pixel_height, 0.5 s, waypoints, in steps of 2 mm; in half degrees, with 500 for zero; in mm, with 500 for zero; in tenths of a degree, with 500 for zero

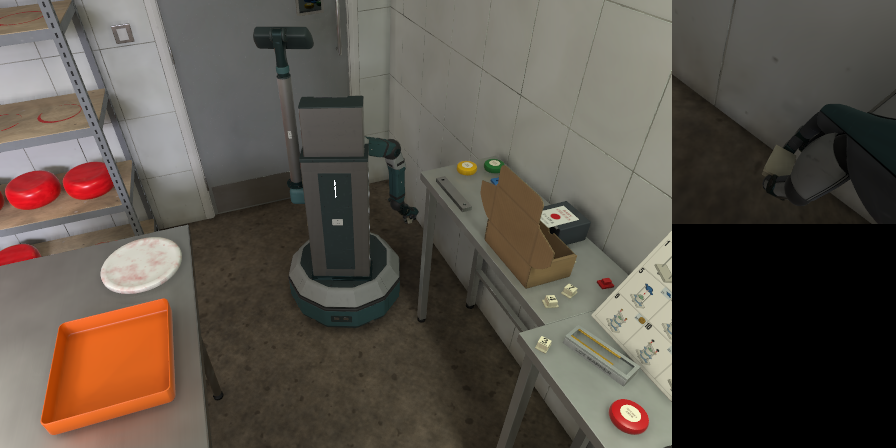R 318 1746 2159, -9 97 21, 93 1 37, 10, tips 15 30 124, 15 65 125, 7 45 62. Base. Camera 1896, -4 63 78, 100 6 0

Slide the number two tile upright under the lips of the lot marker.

R409207121500500500490t501509498i501491498m500500500
